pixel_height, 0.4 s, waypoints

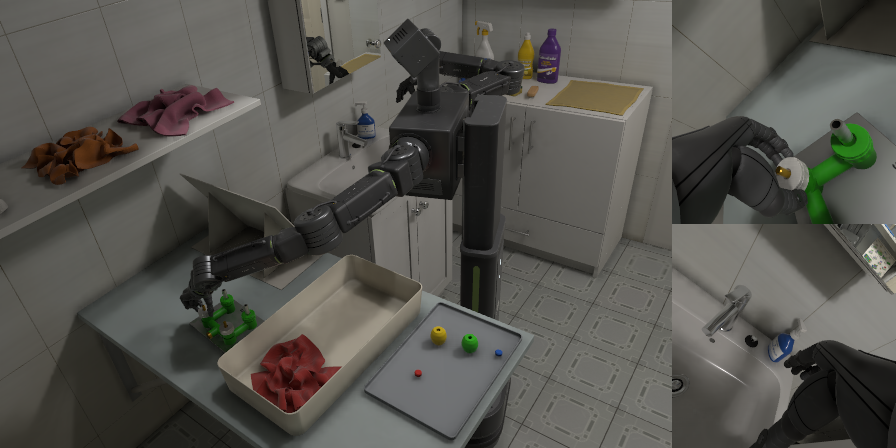R 185 831 2046, 0 100 0, -67 0 74, 81, tips 13 -10 103, 18 89 104, 3 90 105, -11 90 102, -24 88 86. L -470 976 1111, 1 100 0, 78 -1 -63, 33, tips 13 -15 105, 20 -61 105, 5 -61 105, -9 -34 48, -19 -35 44. Base. Camera 1038, -6 55 83, 99 11 0

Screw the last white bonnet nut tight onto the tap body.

R407101207500500500500t500500500 L203308063500414500506t501502500i500496500m500497500r500500500l500500500
